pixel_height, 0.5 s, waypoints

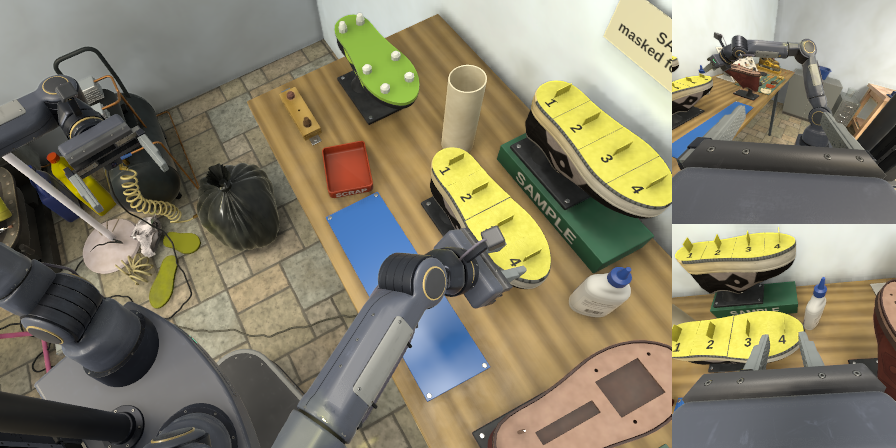R 181 716 294, 71 61 35, 44 0 -90, 41. L -422 594 411, 65 13 -75, -75 -11 -66, 110. Camera 941, -12 88 46, 99 13 0

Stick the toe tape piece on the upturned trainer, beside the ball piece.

R485265247500500500569 L128182347500500500500
